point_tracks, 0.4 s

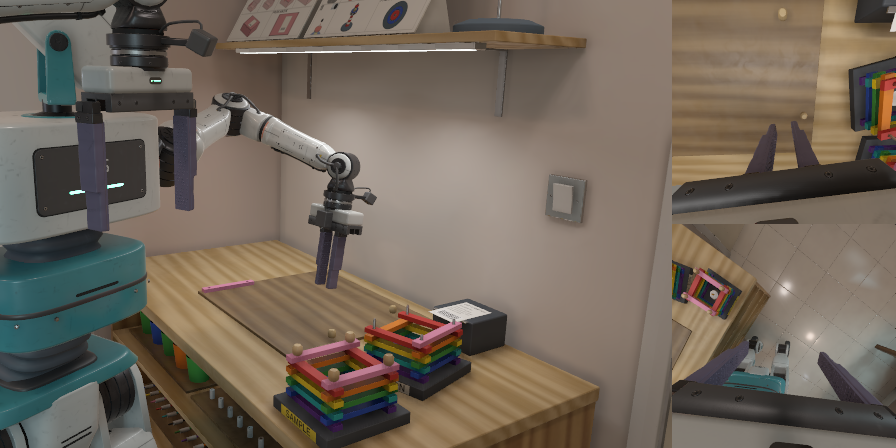R -230 -18 781, -3 97 23, -49 18 -85, 128. L -22 128 1454, -15 98 12, 66 19 -72, 27. Base. Camera 572, 3 -97 -23
0: (140.0, 106.9, 0.753)
1: (185.9, 198.9, 0.844)
2: (94.1, 219.3, 0.718)
10: (333.2, 227.4, 1.439)
11: (332.1, 282.8, 1.437)
12: (318.4, 277.5, 1.471)
base: (0.000, 0.000, 0.000)

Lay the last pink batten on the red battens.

0: (140.2, 107.0, 0.753)
1: (186.0, 199.1, 0.844)
2: (94.3, 219.4, 0.717)
10: (305.6, 226.4, 1.520)
11: (301.6, 278.7, 1.514)
12: (289.9, 273.6, 1.549)
